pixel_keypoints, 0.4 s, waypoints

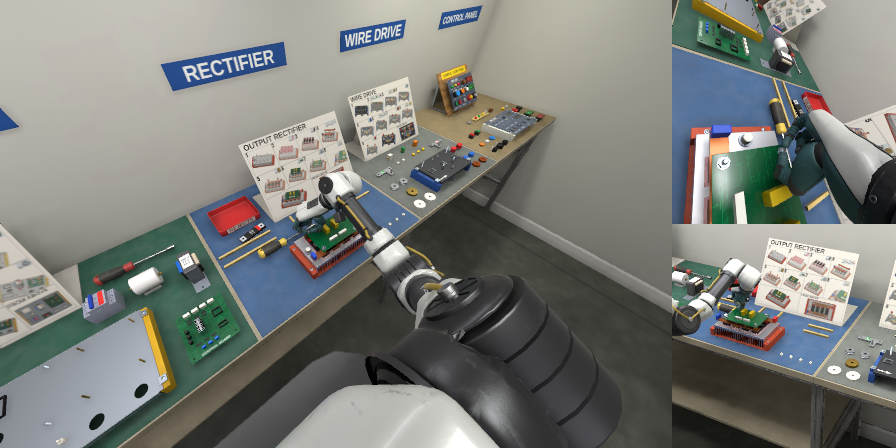R -92 28 804, -8 66 74, -100 -3 -8, 1, tips 17 34 107, 20 56 108, 7 45 62, -10 42 56, -22 42 51. Base. Head -39 48. Camera 698, 0 -67 -75

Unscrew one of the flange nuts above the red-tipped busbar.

R471473500476512500466512499t500495501i500505500m500500500r500499500l500500500 B500500500
